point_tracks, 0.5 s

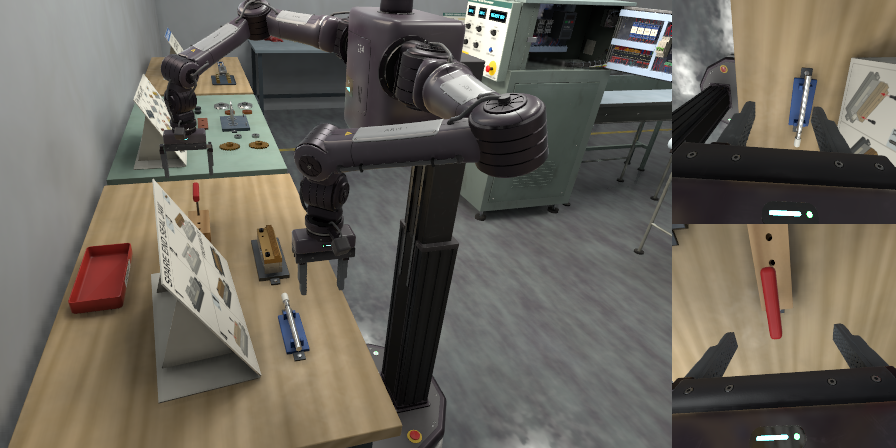R -422 -150 1339, -4 87 49, -97 9 -25, 110. L -27 119 907, -4 86 50, -96 9 -24, 64. Base. Camera 725, 4 -87 -49
0: (183.4, 130.5, 1.280)
1: (211.5, 169.4, 1.355)
2: (164.4, 172.2, 1.323)
10: (322.8, 231.4, 0.847)
11: (299.9, 286.8, 0.897)
12: (341.7, 281.4, 0.917)
base: (0.000, 0.000, 0.000)

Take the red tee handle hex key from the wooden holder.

0: (189.1, 136.1, 1.281)
1: (209.8, 175.1, 1.352)
2: (177.3, 177.1, 1.330)
10: (323.5, 231.3, 0.847)
11: (300.5, 286.7, 0.897)
12: (342.2, 281.3, 0.917)
